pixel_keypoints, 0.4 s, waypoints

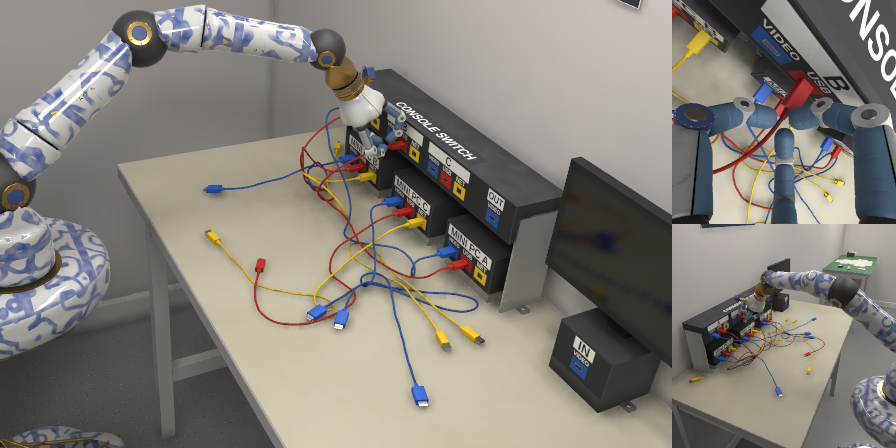R 99 -156 1630, 47 63 61, 62 26 -74, 12, tips 0 -15 132, 12 6 132, -12 7 132. Base. Camera 909, 7 -84 -53

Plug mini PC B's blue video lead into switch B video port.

R494304476514367482529371481t500498500i502502501m496502501
